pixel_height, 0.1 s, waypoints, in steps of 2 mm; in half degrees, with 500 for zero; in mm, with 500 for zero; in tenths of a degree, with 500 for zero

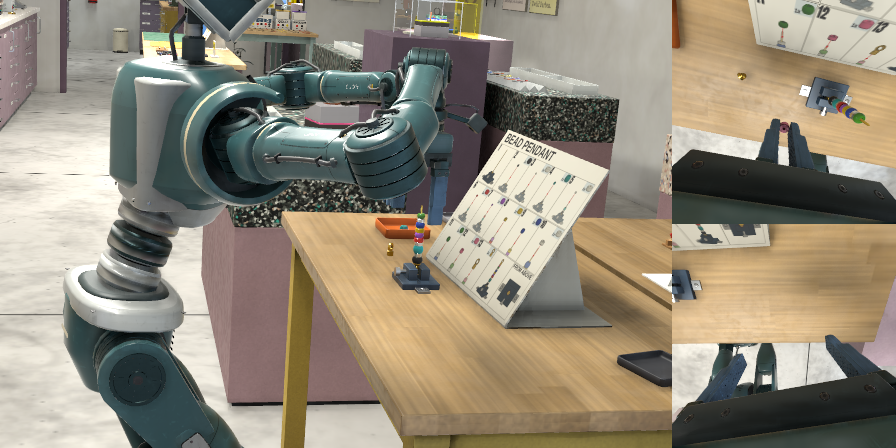R 142 329 1519, 0 100 -1, 40 -1 -92, 110. L 128 393 1892, 0 100 0, 19 0 -98, 13. Base. Camera 1383, 1 23 97, 100 -6 0

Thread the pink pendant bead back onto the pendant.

R415207527501500500500 L416182517500499500496 B500500500
